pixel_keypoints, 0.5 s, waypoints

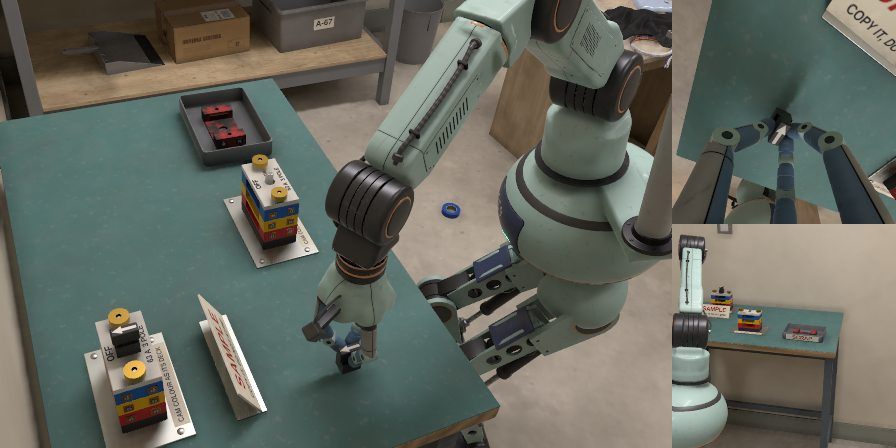R 17 160 933, -8 73 68, -42 -64 64, 11, tips 0 -20 148, 8 7 147, -7 7 147. Camera 796, 9 -73 -68

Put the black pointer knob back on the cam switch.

R521470445515585453508569446t500516493i495488494m506488494
